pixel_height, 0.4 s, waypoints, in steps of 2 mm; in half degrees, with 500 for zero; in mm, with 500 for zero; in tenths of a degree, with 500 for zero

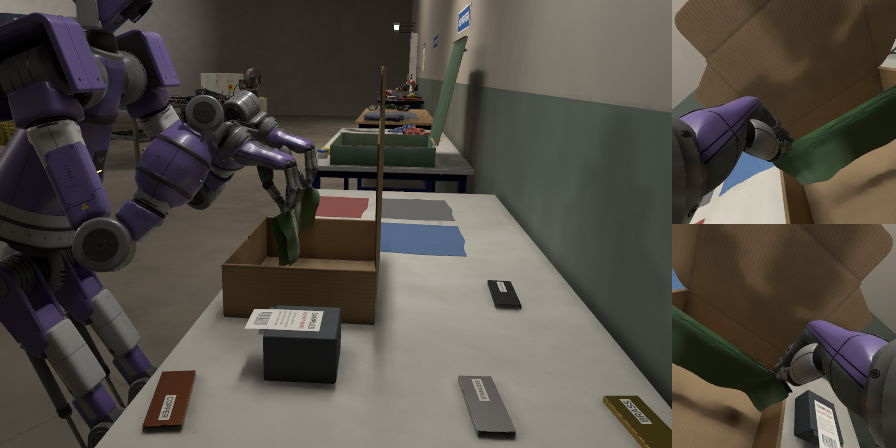R -92 246 1080, 23 97 -3, 97 -24 -10, 0, tips 14 43 124, 22 49 125, 5 49 126, -12 47 121. L -69 246 1309, 24 97 -3, -97 24 10, 0, tips 17 -49 122, 23 -58 128, 6 -45 123, -12 -47 122. Base. Camera 1251, 0 25 97, 100 -1 0

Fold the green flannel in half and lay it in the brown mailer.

R261221485501500513500t506537479i495476486m501488492r500500500 L283197485502499514500t503471481i495533484m499506496r500499500 B500500500
